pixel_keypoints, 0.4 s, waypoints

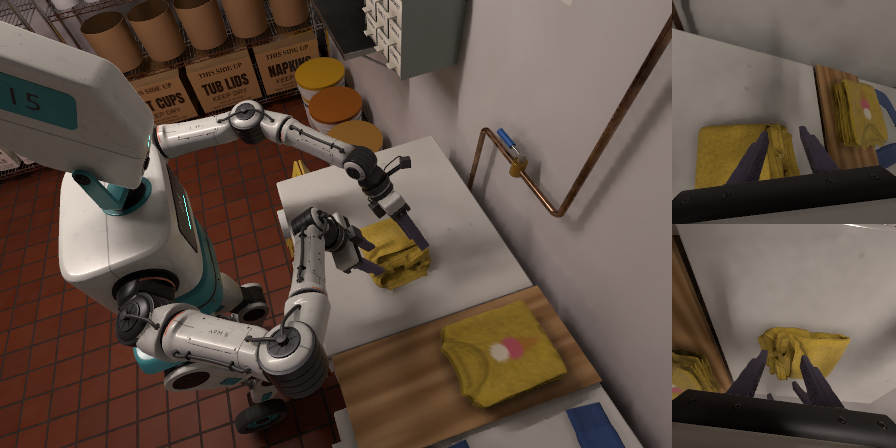R 95 87 998, 57 32 75, -27 -79 55, 60. L 206 38 1013, 58 68 45, 25 37 -89, 56. Base. Camera 947, -11 -57 -82

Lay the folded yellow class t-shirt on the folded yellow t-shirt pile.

R510528500542570499531530499 L555471498586529498573511498 B500500500
